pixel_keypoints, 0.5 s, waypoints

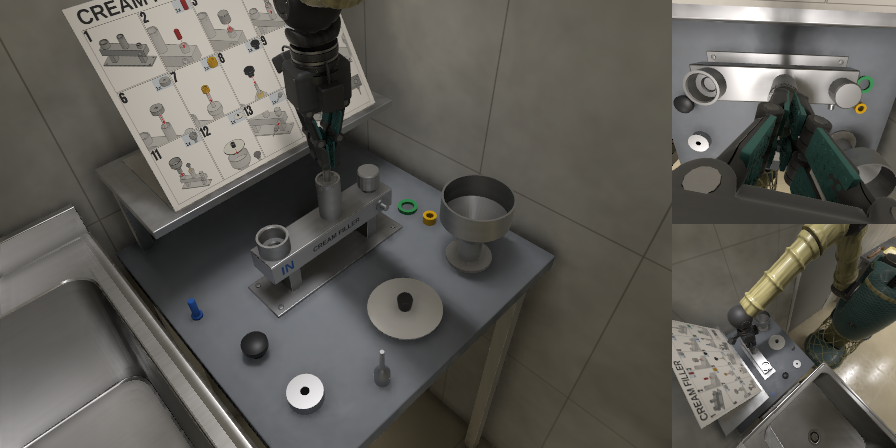R -18 -111 755, 6 72 69, 89 -36 29, 4. Camera 666, -7 -72 -69

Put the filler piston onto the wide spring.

R481292509483400509494395508
